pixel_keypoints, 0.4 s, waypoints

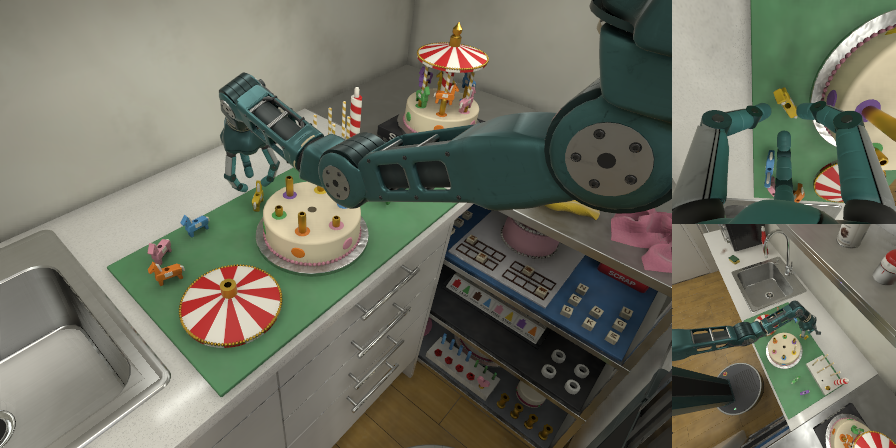R -183 -98 965, 2 71 70, 39 64 -66, 36, tips 0 -26 152, 23 13 152, -23 13 152. Base. Camera 654, 2 -75 -66

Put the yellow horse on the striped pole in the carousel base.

R409378518414433519421458515t500500500i500500500m500500500
